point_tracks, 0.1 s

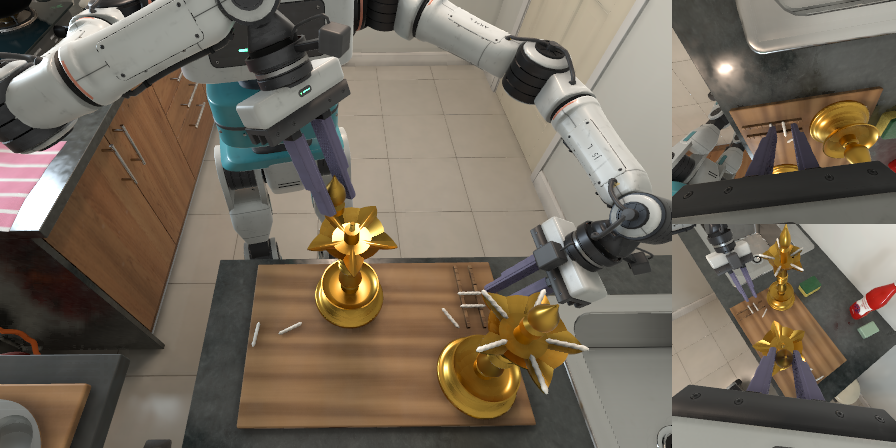R 0 -36 506, 33 77 55, -66 60 -44, 30. L 290 132 662, -43 54 72, 1 81 -59, 27. Base. Camera 675, -1 -59 -81
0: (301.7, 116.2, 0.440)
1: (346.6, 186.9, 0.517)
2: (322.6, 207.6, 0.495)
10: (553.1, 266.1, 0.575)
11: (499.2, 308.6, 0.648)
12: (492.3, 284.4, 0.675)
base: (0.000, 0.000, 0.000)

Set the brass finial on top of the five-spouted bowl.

0: (308.9, 120.0, 0.437)
1: (350.9, 192.6, 0.511)
2: (331.7, 209.4, 0.493)
10: (553.0, 266.1, 0.575)
11: (499.2, 308.5, 0.648)
12: (492.2, 284.4, 0.676)
